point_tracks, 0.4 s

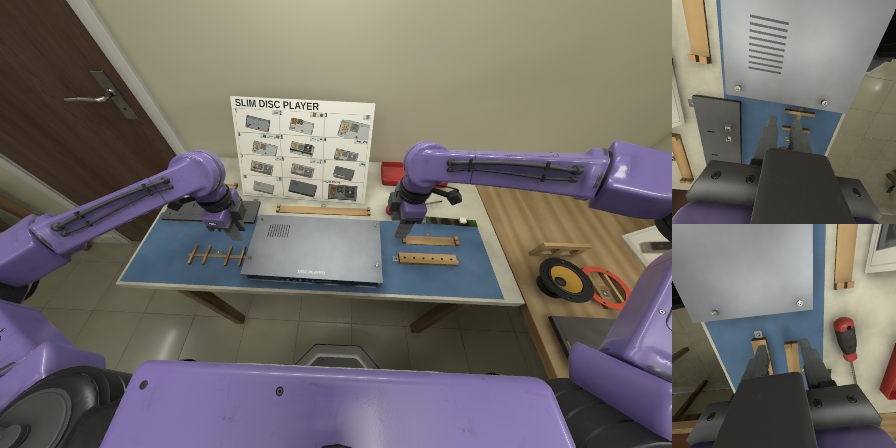R 170 4 601, -1 57 82, -1 -82 57, 46. L -261 21 599, 0 57 82, -8 82 -57, 20. Base. Head 2 55. Camera 589, 0 -57 -82
0: (411.4, 194.0, 0.502)
1: (400.4, 234.9, 0.582)
2: (396.2, 214.5, 0.620)
10: (217.8, 201.9, 0.500)
11: (234.8, 237.4, 0.587)
12: (239.6, 224.8, 0.610)
base: (0.000, 0.000, 0.000)
head: (0.038, 0.967)

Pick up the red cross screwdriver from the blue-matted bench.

0: (430.6, 156.2, 0.556)
1: (419.0, 198.3, 0.635)
2: (409.6, 181.8, 0.672)
10: (217.8, 201.8, 0.500)
11: (234.8, 237.3, 0.588)
12: (239.6, 224.7, 0.610)
